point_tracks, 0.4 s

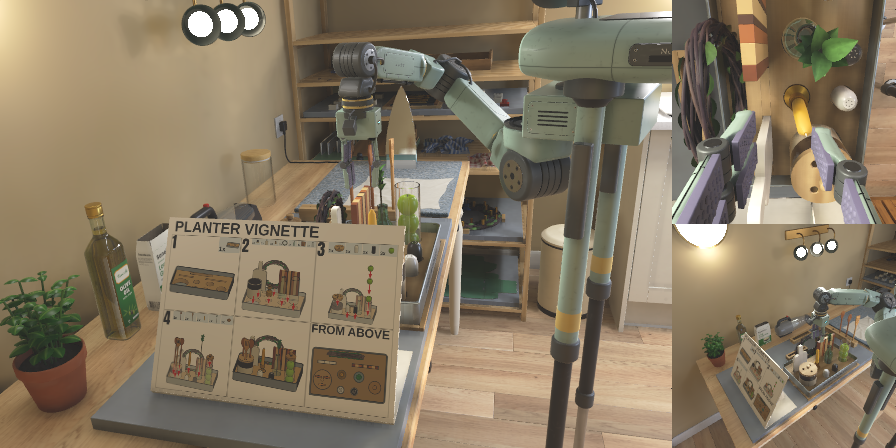R 56 -99 1214, 7 93 37, 95 4 -30, 42. Base. Camera 625, -7 -93 -37
0: (358.0, 121.6, 1.170)
1: (347.4, 176.7, 1.224)
2: (375.3, 177.3, 1.205)
base: (0.000, 0.000, 0.000)

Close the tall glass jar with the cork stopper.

0: (332.2, 110.6, 1.242)
1: (324.4, 162.3, 1.302)
2: (349.4, 163.4, 1.278)
